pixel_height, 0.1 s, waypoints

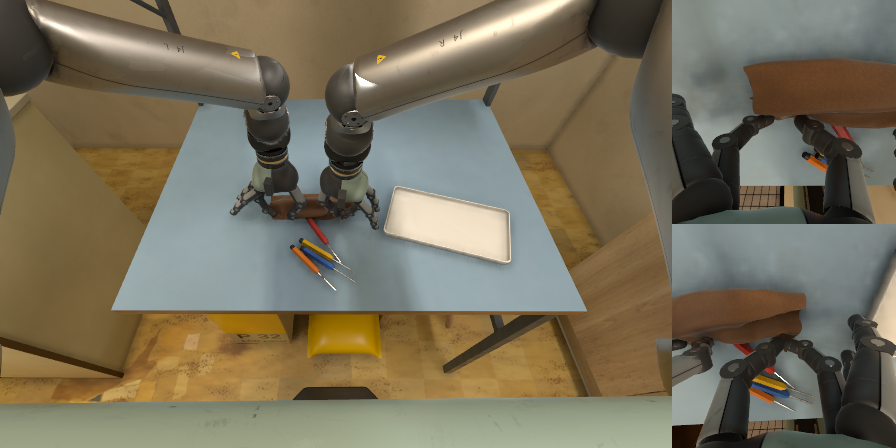R 11 536 406, -4 100 8, 99 5 -11, 0, tips 0 -9 146, 23 78 145, 0 5 146, -23 78 145. L -124 557 418, -2 99 -12, 99 1 -13, 23, tips 0 21 145, 23 -103 129, 0 -19 147, -23 -102 129. Base. Camera 577, 0 82 57, 100 0 0

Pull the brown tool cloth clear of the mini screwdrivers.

R340211040500500499500t500529482i500500500m500462472r500501500 L281213017500500500501t500500500i500500500m500499500r500500500 B500501500
